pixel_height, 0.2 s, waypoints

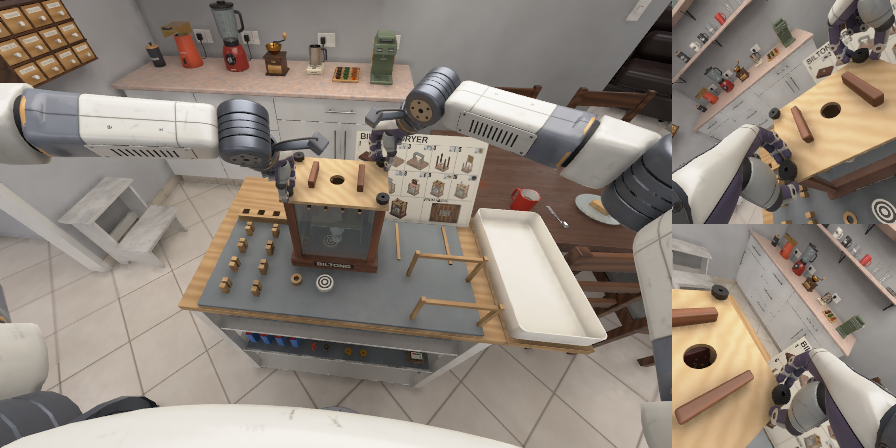R 117 383 538, 1 100 0, -36 0 93, 34, tips 15 22 125, 24 71 125, 6 71 125, -10 40 66, -22 39 59. L -112 382 426, 1 100 0, 0 0 -100, 34, tips 15 -23 124, 24 -71 125, 6 -71 126, -10 -40 65, -22 -39 59. Base. Head 6 50. Camera 693, 0 76 65, 100 0 0

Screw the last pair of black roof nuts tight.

R381159310500454501501t500500500i500500500m500500500r500500500l501500501 L286189311500453501500t500500500i500500500m500500500r500500500l500500500 B500500500
